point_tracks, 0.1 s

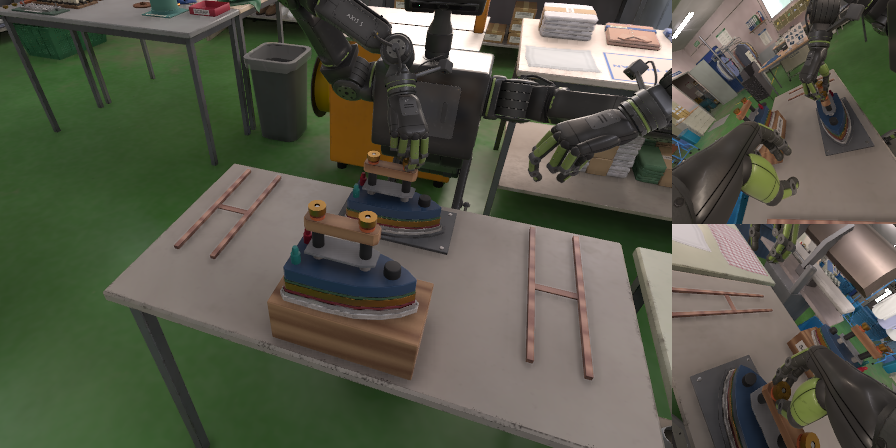R 160 -135 928, 0 77 64, 19 63 -76, 14, tips 8 31 123, 27 58 125, 5 63 125, -10 43 56, -22 42 51. L 376 -89 755, -18 69 70, 98 14 11, 32, tips 16 -23 124, 24 -70 126, 6 -70 125, -10 -40 66, -21 -39 60. Base. Camera 667, 0 -77 -64
0: (416.1, 107.9, 0.852)
1: (406.8, 156.2, 0.941)
2: (411.9, 164.5, 0.915)
3: (0.008, 0.031, 0.123)
4: (0.027, 0.058, 0.125)
5: (0.005, 0.063, 0.125)
6: (-0.010, 0.043, 0.056)
7: (-0.022, 0.042, 0.051)
10: (589.9, 112.7, 0.671)
11: (563.2, 174.6, 0.758)
12: (535.6, 170.0, 0.752)
13: (0.016, -0.023, 0.124)
14: (0.024, -0.070, 0.126)
15: (0.006, -0.070, 0.125)
16: (-0.010, -0.040, 0.066)
17: (-0.021, -0.039, 0.060)
base: (0.000, 0.000, 0.000)

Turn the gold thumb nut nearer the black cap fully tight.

0: (416.3, 107.5, 0.850)
1: (407.9, 157.6, 0.934)
2: (410.7, 162.5, 0.919)
3: (0.010, 0.035, 0.122)
4: (0.025, 0.056, 0.124)
5: (0.002, 0.060, 0.124)
6: (-0.010, 0.042, 0.056)
7: (-0.021, 0.041, 0.051)
10: (590.0, 112.9, 0.671)
11: (563.3, 174.7, 0.758)
12: (535.7, 170.1, 0.752)
13: (0.016, -0.023, 0.125)
15: (0.006, -0.071, 0.126)
17: (-0.021, -0.039, 0.059)
